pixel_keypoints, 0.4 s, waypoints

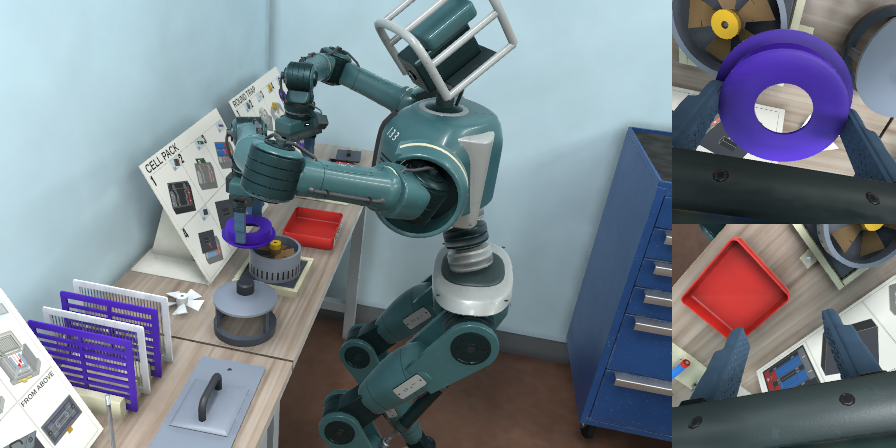R -90 -136 1495, -6 88 47, -64 32 -70, 62. L -184 4 1363, -6 88 46, -21 44 -87, 96. Base. Camera 807, 7 -88 -47

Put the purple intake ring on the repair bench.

R444392446459464440423471456 L350446427341548430362511429 B500500500
